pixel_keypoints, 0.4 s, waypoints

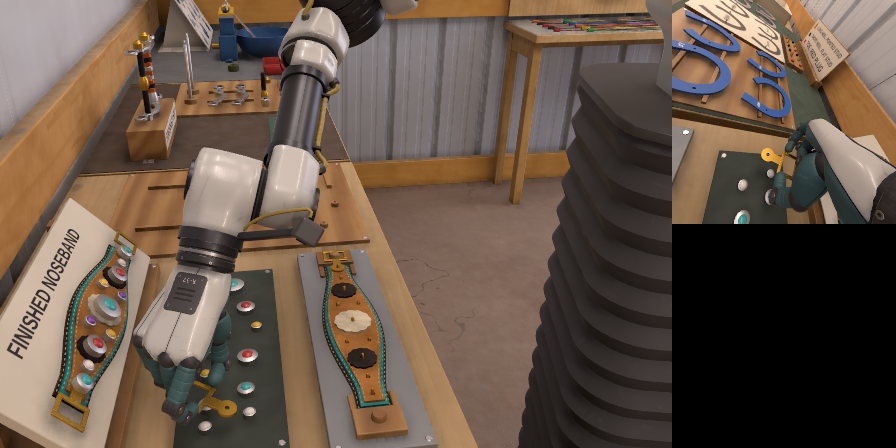R -136 182 640, 0 90 43, -32 41 -86, 19, tips 17 23 107, 17 69 108, 6 45 63, -10 42 56, -22 42 51. Base. Camera 498, 0 -89 -46

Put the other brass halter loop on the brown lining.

R394617507404753498402776516t500505499i501493497m500500501r500500500l500500500 B500500500
